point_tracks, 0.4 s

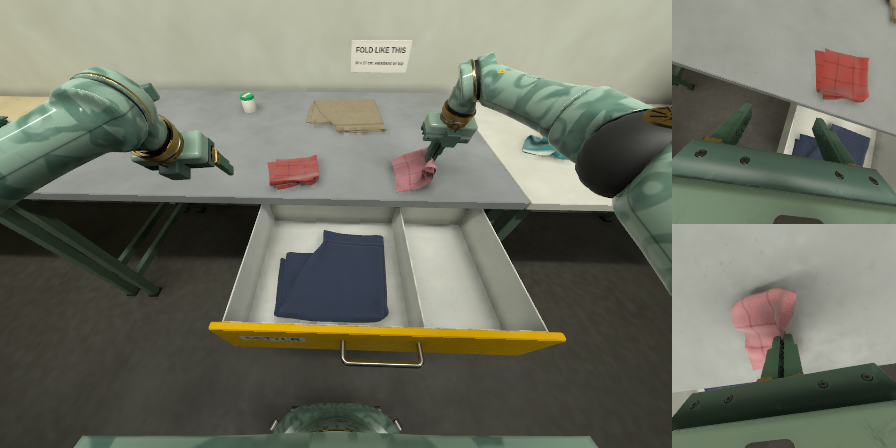R 265 -188 625, -5 45 89, 100 5 3, 3. L -277 -114 478, -2 10 99, 100 -7 3, 85. Base. Head 0 50. Camera 1276, 0 -64 -77
0: (452.2, 118.6, 0.518)
1: (425.9, 155.5, 0.624)
2: (434.2, 156.0, 0.625)
10: (163.7, 144.1, 0.359)
11: (230.1, 168.2, 0.479)
12: (180.4, 171.1, 0.477)
base: (0.000, 0.000, 0.000)
head: (0.000, 0.878)

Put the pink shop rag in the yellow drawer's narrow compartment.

0: (457.5, 98.6, 0.474)
1: (430.6, 142.1, 0.581)
2: (438.3, 142.3, 0.581)
10: (163.9, 144.1, 0.359)
11: (230.2, 168.2, 0.480)
12: (180.6, 171.1, 0.477)
